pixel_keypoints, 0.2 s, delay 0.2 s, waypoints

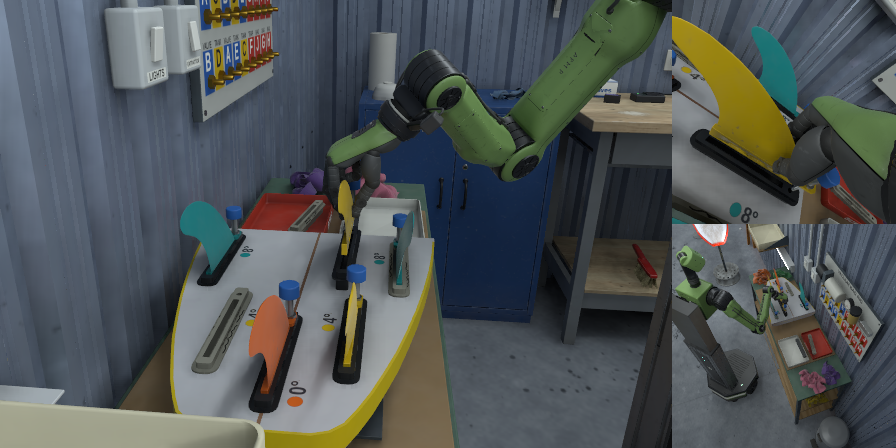R 20 -23 893, -5 90 42, -99 -9 8, 0, tips 16 39 123, 24 54 126, 6 52 125, -10 43 56. Base. Camera 485, 1 -93 -36

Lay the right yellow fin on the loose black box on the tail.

R517364500519479500506477501t508544471i492468480m497476483r500499500 B500500499
